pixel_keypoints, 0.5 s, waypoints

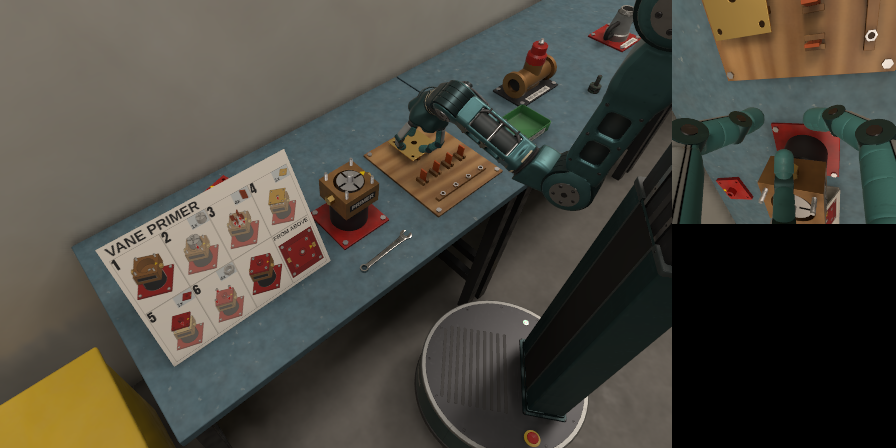R 188 -202 1147, -18 43 88, -1 90 -44, 40, tips 0 -28 152, 24 14 152, -25 14 152. Base. Camera 950, -2 -62 -78

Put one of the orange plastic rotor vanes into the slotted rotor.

R597349587587388575593415566t500500500i500500500m500500500 B500500500
